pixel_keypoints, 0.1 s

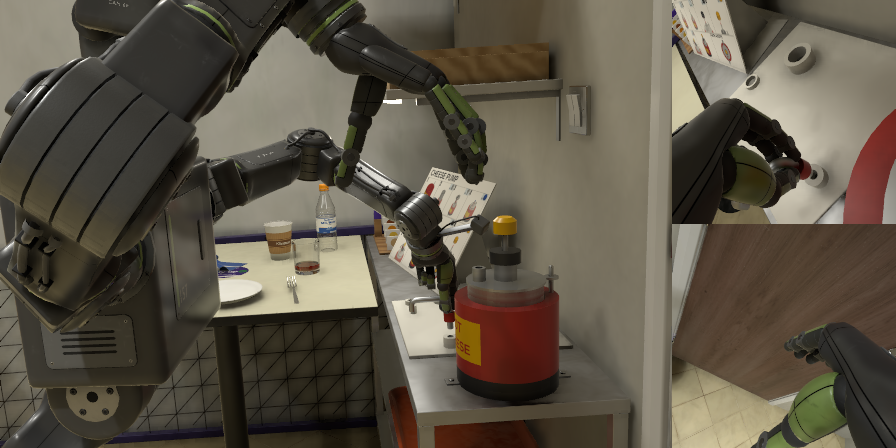R 67 -49 627, 6 98 19, 100 -5 -7, 96, tips 15 -12 123, 21 106 124, 4 106 125, -13 107 122, -28 104 102. L 212 153 1274, 14 97 18, -29 21 -93, 0, tips 15 -38 124, 25 -56 125, 6 -50 124, -10 -40 60, -21 -39 54. Base. Camera 501, -6 -98 -19

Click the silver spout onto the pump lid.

R563224500508425500631415500 L604494488609588489610584489t501490497i498508498m500501499r500499497l500500498 B500500500
